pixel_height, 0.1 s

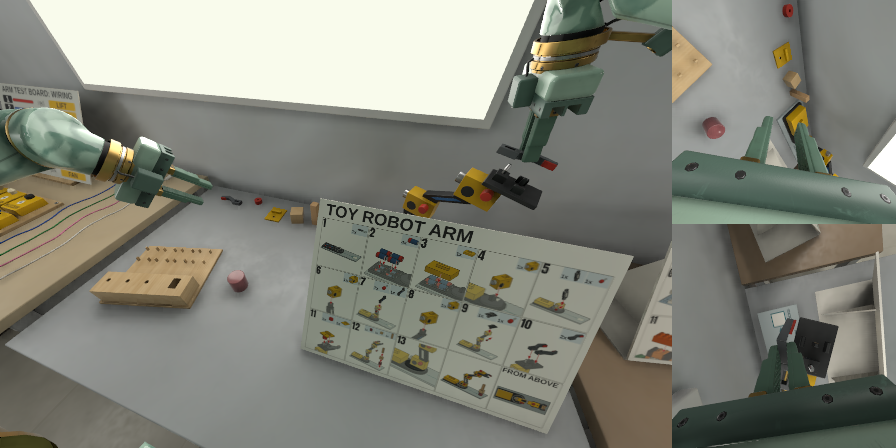R 319 161 354, 22 98 -3, -27 4 -96, 10. L -288 271 398, 57 71 42, 57 -70 42, 30. Base. Head 18 42. Camera 486, 0 67 74, 100 0 0

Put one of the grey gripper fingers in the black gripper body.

R533153324500500500490 L200191214 E501500
